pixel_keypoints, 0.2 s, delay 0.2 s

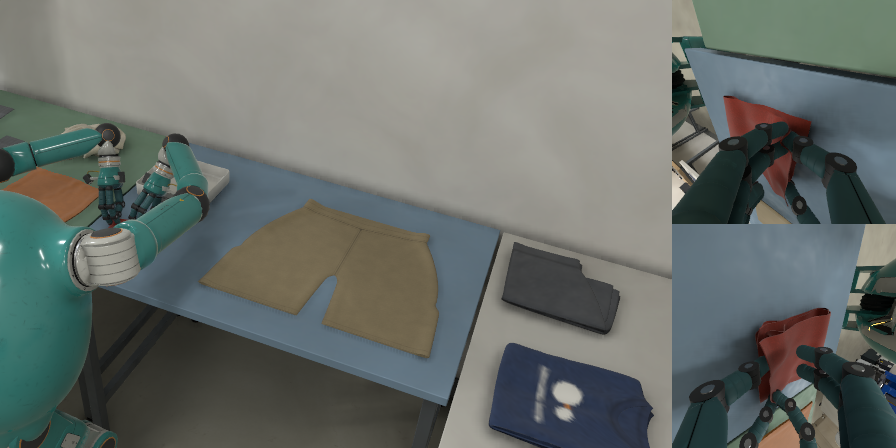R -546 -6 2003, -44 89 8, -20 0 -98, 27, tips 0 -22 145, 12 21 146, -12 21 146. L -631 -15 2034, 5 99 9, 25 -10 96, 0, tips 0 7 146, 12 -4 147, -12 -1 147. Base. Camera 2093, 9 -80 -60

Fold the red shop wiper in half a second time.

R326434505313492507304491503t500499500i500500500m500501500 Lt500485493i500512494m500511495 B500500500
